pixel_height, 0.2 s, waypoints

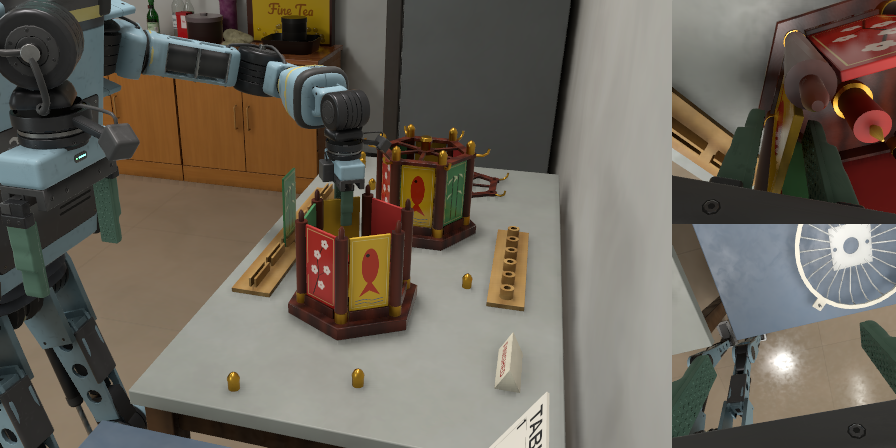R -260 318 618, 0 100 0, -29 0 -96, 110. L 16 540 1222, -1 100 0, 27 0 -96, 30. Base. Camera 690, 0 42 91, 100 0 0

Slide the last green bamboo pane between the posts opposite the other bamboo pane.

R075255372500500500500 L342214149500500500500 B500500500
